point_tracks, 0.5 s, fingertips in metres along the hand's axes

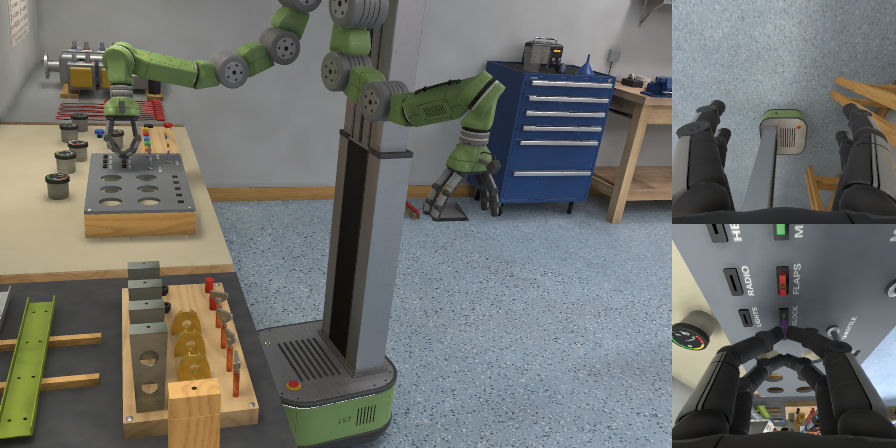R -575 -191 1780, 2 100 5, 95 -3 30, 0, tips 18 -6 145, 18 9 146, -18 4 145, -18 -5 144. L 272 -30 1424, -9 92 37, -92 7 -39, 126, tips 18 74 147, 18 -74 147, -18 -74 147, -18 74 147. Base. Camera 647, 9 -92 -37
0: (121.1, 107.6, 1.774)
1: (118.7, 152.3, 1.777)
2: (126.4, 152.3, 1.783)
3 thumb: (0.018, -0.006, 0.145)
4 index: (0.018, 0.009, 0.146)
5 middle: (-0.018, 0.004, 0.145)
6 ring: (-0.018, -0.005, 0.144)
10: (469.7, 155.7, 1.380)
11: (431.5, 211.1, 1.395)
12: (488.3, 207.0, 1.453)
13 thumb: (0.018, 0.074, 0.147)
14 index: (0.018, -0.074, 0.147)
15 middle: (-0.018, -0.074, 0.147)
16 ring: (-0.018, 0.074, 0.147)
base: (0.000, 0.000, 0.000)

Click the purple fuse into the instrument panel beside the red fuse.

0: (121.2, 111.4, 1.777)
1: (118.6, 156.0, 1.780)
2: (126.5, 156.0, 1.786)
3 thumb: (0.018, 0.028, 0.120)
4 index: (0.018, -0.039, 0.103)
5 middle: (-0.018, -0.040, 0.104)
6 ring: (-0.018, 0.039, 0.104)
10: (469.7, 155.6, 1.380)
11: (431.6, 211.1, 1.395)
12: (488.4, 207.0, 1.453)
